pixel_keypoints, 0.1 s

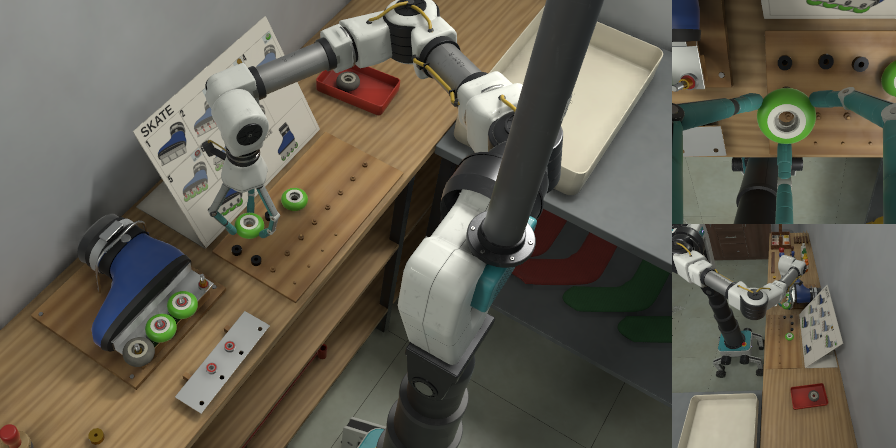R -172 1 1691, -4 61 80, 90 -33 30, 52, tips 0 -30 199, 29 17 199, -29 17 199. Base. Camera 1487, 4 -60 -80

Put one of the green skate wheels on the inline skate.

R380475478371541480398526478t500510498i485493497m515492496
